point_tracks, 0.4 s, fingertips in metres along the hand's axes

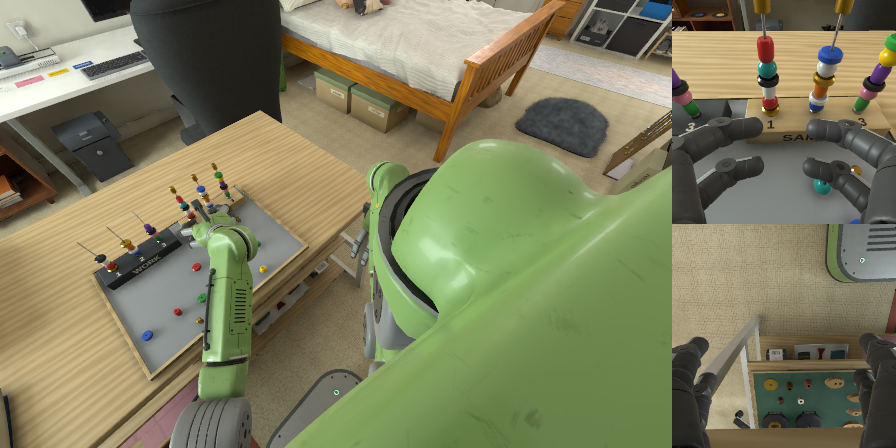R 115 54 796, 0 59 80, -68 59 -43, 126, tips 18 -74 147, 18 74 147, -18 74 147, -18 -74 147. L -358 -7 739, -60 -22 77, 73 -55 41, 33, tips 18 25 130, 18 -24 131, -18 -24 130, -18 24 130. Base. Camera 668, 0 -59 -81
0: (379.4, 216.2, 0.699)
1: (388.9, 226.5, 0.827)
2: (358.0, 257.3, 0.764)
3 thumb: (0.018, -0.074, 0.147)
4 index: (0.018, 0.074, 0.147)
5 middle: (-0.018, 0.074, 0.147)
6 ring: (-0.018, -0.074, 0.147)
10: (215.2, 231.0, 0.647)
11: (212.6, 215.2, 0.750)
12: (194.7, 225.7, 0.729)
13 thumb: (0.018, 0.025, 0.130)
14 index: (0.018, -0.024, 0.131)
15 middle: (-0.018, -0.024, 0.130)
16 ring: (-0.018, 0.024, 0.130)
base: (0.000, 0.000, 0.000)

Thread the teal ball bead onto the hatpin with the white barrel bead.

0: (379.4, 216.2, 0.699)
1: (388.8, 226.5, 0.827)
2: (358.0, 257.3, 0.764)
10: (233.4, 226.4, 0.681)
11: (229.6, 212.2, 0.786)
12: (212.9, 221.9, 0.765)
13 thumb: (0.018, 0.024, 0.130)
14 index: (0.018, -0.023, 0.131)
15 middle: (-0.018, -0.024, 0.131)
